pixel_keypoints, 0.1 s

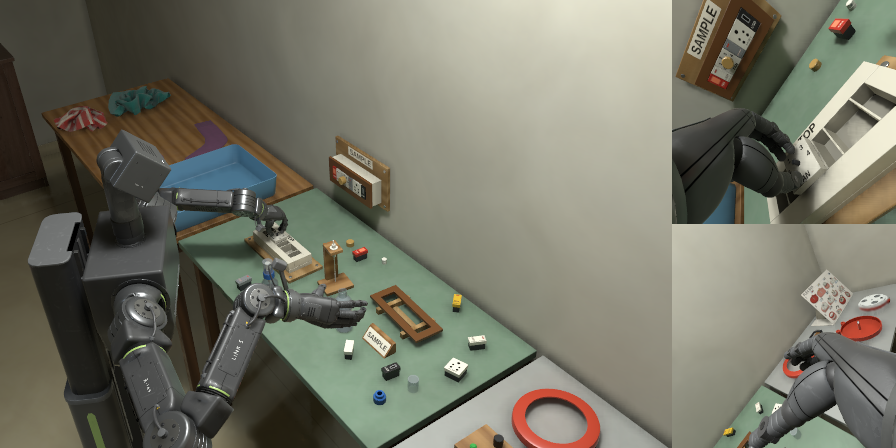R 14 150 1520, 50 -15 85, 83 35 -43, 81, tips 13 -10 103, 18 89 104, 3 90 105, -11 90 102, -24 88 86. L -188 23 2309, -2 67 74, -81 42 -40, 20, tips 13 -23 105, 20 -56 106, 5 -55 105, -8 -34 55, -18 -33 50. Base. Camera 1378, -4 -83 -56

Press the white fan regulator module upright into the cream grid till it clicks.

R475628500 L438473502433518501447508503t500500500i500500500m500499500r500500500l500500501 B500500500
